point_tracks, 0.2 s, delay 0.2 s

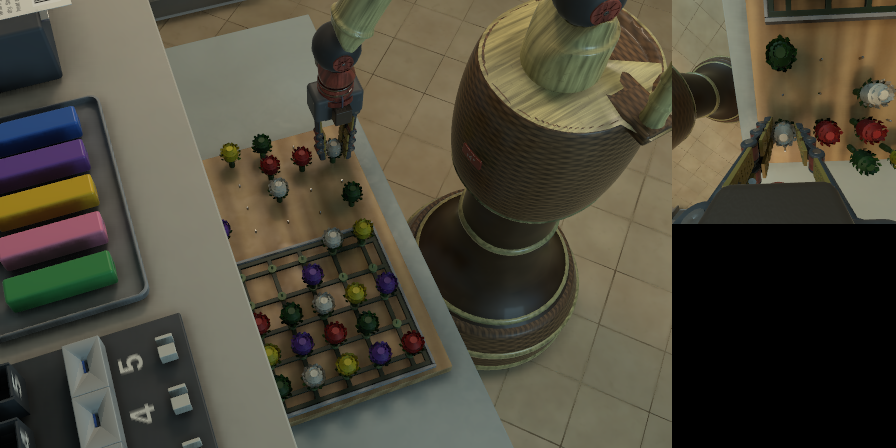R -5 -149 1486, -2 51 86, -94 28 -19, 34. Camera 1272, 2 -51 -86
0: (333.6, 107.0, 1.382)
1: (345.1, 142.8, 1.491)
2: (319.3, 150.1, 1.480)

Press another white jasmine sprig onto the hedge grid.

0: (333.5, 104.4, 1.377)
1: (343.0, 141.2, 1.485)
2: (321.2, 147.3, 1.476)
